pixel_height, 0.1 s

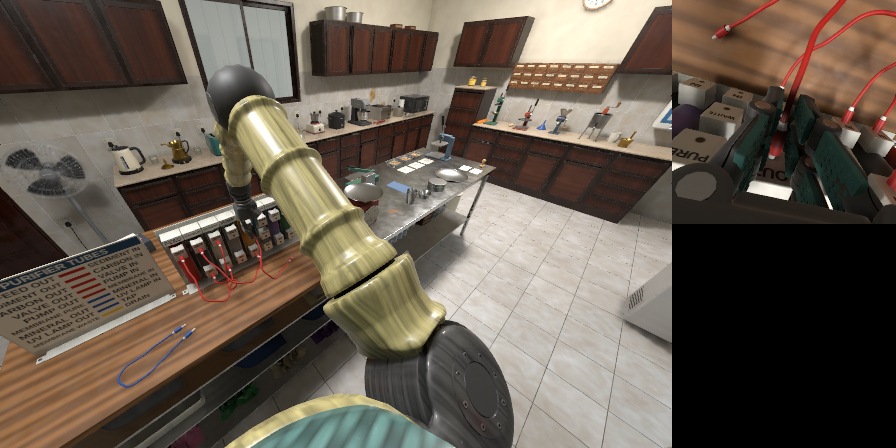R -366 609 767, 0 100 0, -77 0 -64, 13. Base. Head -54 36. Camera 845, 0 59 80, 100 0 0

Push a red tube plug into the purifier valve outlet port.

R250230235500500500487 B500500500
